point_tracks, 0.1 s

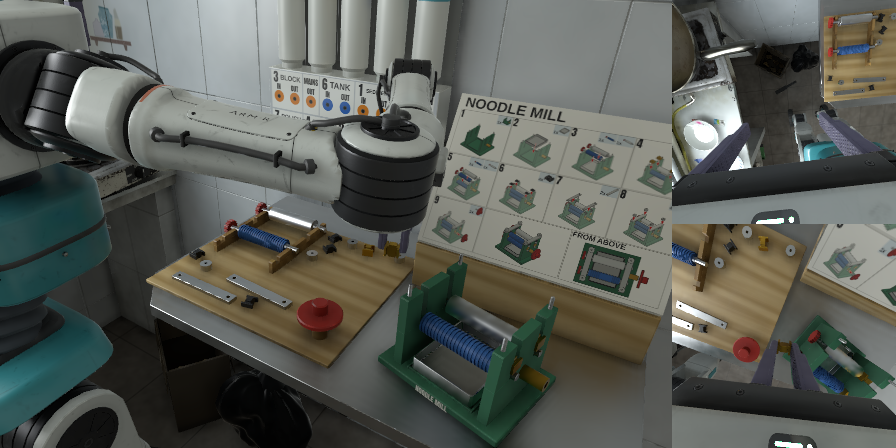R 95 29 790, -3 88 48, 95 17 -25, 24. L -527 -315 920, -2 88 47, 87 25 -42, 128. Base. Camera 578, 2 -88 -47
0: (399.6, 173.4, 0.732)
1: (379.4, 238.4, 0.795)
2: (405.8, 243.2, 0.784)
10: (44.3, -9.8, 0.863)
11: (86.0, 63.7, 0.889)
12: (37.3, 55.6, 0.951)
base: (0.000, 0.000, 0.000)

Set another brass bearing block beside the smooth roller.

0: (431.9, 167.5, 0.711)
1: (417.1, 235.6, 0.773)
2: (428.9, 239.2, 0.763)
10: (44.1, -9.9, 0.862)
11: (85.9, 63.6, 0.888)
12: (37.2, 55.5, 0.950)
